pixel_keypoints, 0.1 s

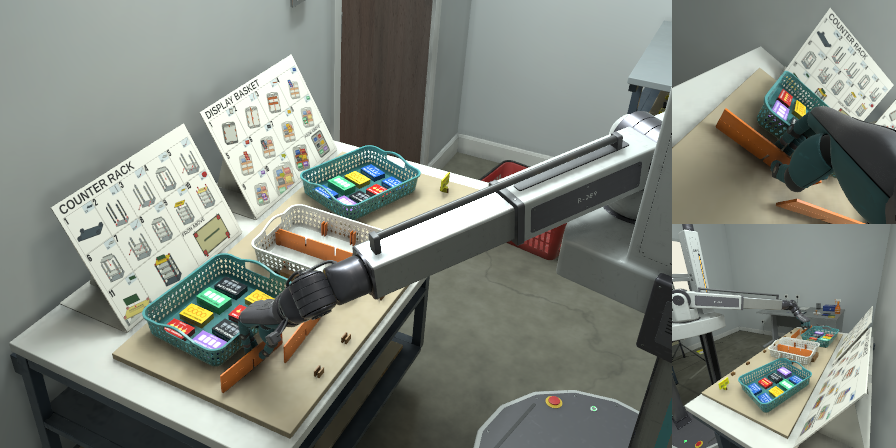R -154 244 1568, -8 79 60, -80 -41 44, 13, tips 15 33 122, 24 62 123, 6 62 123, -8 31 78, -18 32 70. Base. Camera 1139, 1 -83 -56

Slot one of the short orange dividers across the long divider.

R422620501428694500413680502t500500500i500501501m500500500r500500500l501500500
